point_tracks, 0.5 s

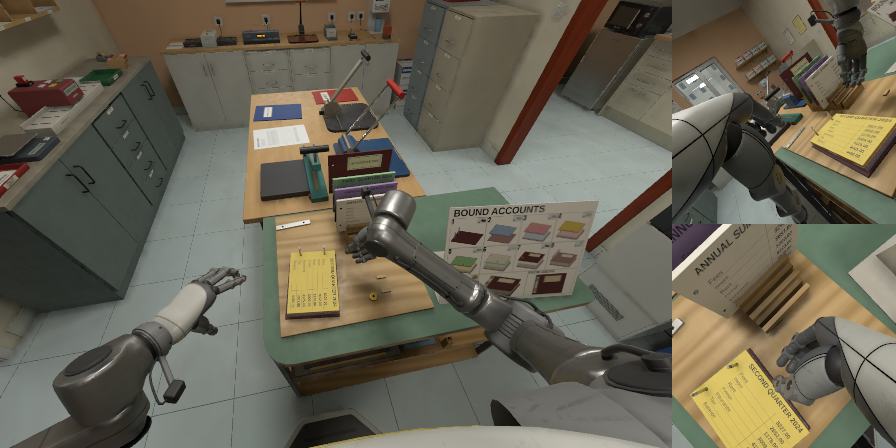R 40 79 734, -72 50 48, 61 14 78, 15, tips 19 49 132, 25 81 135, 7 81 136, -12 79 132. L -241 178 566, 16 28 95, -32 92 -22, 104, tips 9 10 133, 25 -112 135, 6 -113 135, -11 -113 131. Base. Head -10 48. Camera 1603, 0 -67 -74
0: (382.7, 230.0, 0.676)
1: (345.3, 250.3, 0.720)
2: (352.3, 250.9, 0.748)
3: (0.019, 0.049, 0.132)
4: (0.025, 0.081, 0.135)
5: (0.007, 0.081, 0.136)
6: (-0.012, 0.079, 0.132)
10: (187.7, 304.4, 0.453)
11: (214.1, 331.7, 0.553)
12: (237.4, 276.3, 0.580)
13: (0.009, 0.010, 0.133)
14: (0.025, -0.112, 0.135)
15: (0.006, -0.113, 0.135)
16: (-0.011, -0.113, 0.131)
base: (0.000, 0.000, 0.000)
head: (-0.174, 0.837)

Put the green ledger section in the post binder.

0: (382.5, 185.9, 0.663)
1: (354.4, 217.5, 0.723)
2: (360.3, 213.1, 0.752)
3: (0.018, 0.047, 0.133)
4: (0.025, 0.080, 0.135)
5: (0.006, 0.081, 0.135)
6: (-0.012, 0.079, 0.131)
10: (187.9, 304.1, 0.453)
11: (214.1, 331.5, 0.553)
12: (237.4, 276.2, 0.580)
head: (-0.176, 0.837)
